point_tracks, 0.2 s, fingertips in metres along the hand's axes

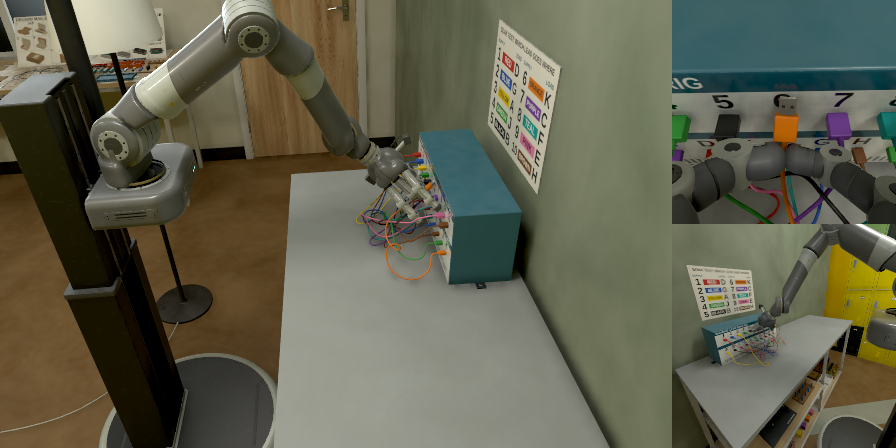R 237 -91 1443, 80 48 36, 0 60 -80, 0, tips 0 -11 159, 30 111 168, 0 9 162, -30 111 168. Base. Camera 893, -5 -83 -55
0: (388.2, 166.8, 1.400)
1: (421.4, 187.7, 1.451)
2: (422.3, 191.7, 1.435)
3 thumb: (0.000, -0.011, 0.159)
4 index: (0.030, 0.111, 0.168)
5 middle: (0.000, 0.009, 0.162)
6 ring: (-0.030, 0.111, 0.168)
base: (0.000, 0.000, 0.000)

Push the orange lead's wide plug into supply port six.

0: (388.6, 165.3, 1.397)
1: (420.6, 187.6, 1.450)
2: (421.5, 191.6, 1.433)
3 thumb: (0.000, -0.008, 0.157)
4 index: (0.030, 0.110, 0.168)
5 middle: (0.000, 0.003, 0.159)
6 ring: (-0.030, 0.110, 0.168)
